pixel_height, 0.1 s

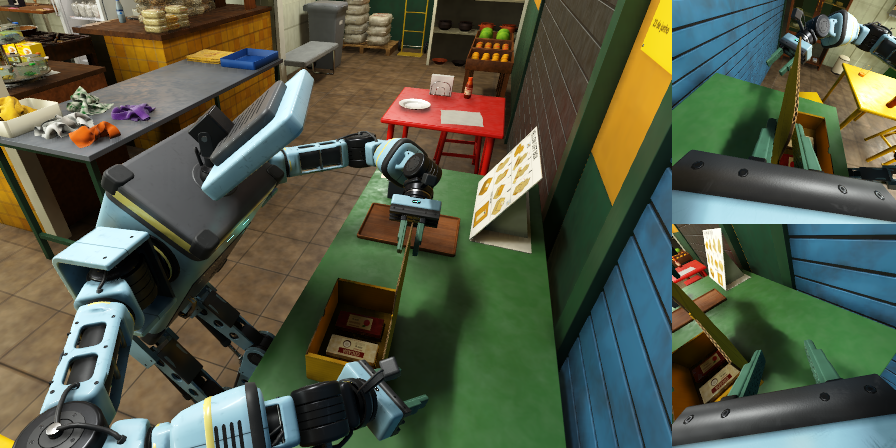R 128 626 413, 69 50 52, 59 2 -81, 55. L 164 553 705, -24 47 -85, -96 -1 27, 23. Base. Camera 810, 1 57 82, 100 -1 0

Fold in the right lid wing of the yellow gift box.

R405385184500499500500 L407247257500500499477 B500500500
